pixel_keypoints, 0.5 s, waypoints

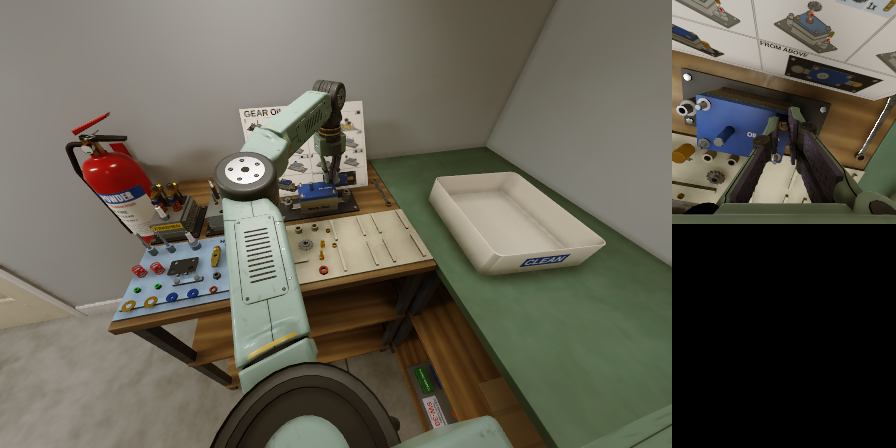R -19 -156 752, 0 72 70, 90 -30 32, 11. Camera 512, 0 -71 -70

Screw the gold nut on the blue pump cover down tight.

R493378500491428513496431488
